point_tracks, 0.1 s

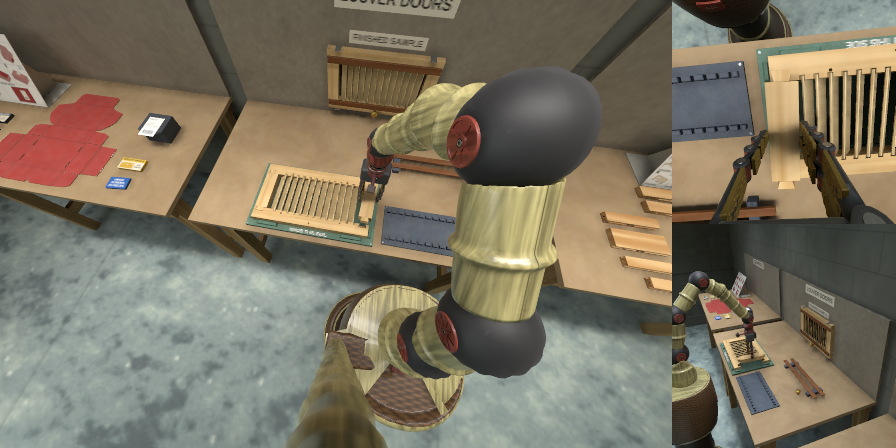R 128 -106 855, 0 41 91, -97 -21 10, 49. Base. Head 11 66. Camera 846, 0 -40 -91
0: (373.3, 176.4, 0.746)
1: (377.5, 197.0, 0.852)
2: (359.6, 193.5, 0.859)
base: (0.000, 0.000, 0.000)
head: (0.187, 1.150)

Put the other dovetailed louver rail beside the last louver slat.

0: (370.9, 179.5, 0.758)
1: (373.9, 199.0, 0.865)
2: (358.6, 196.4, 0.869)
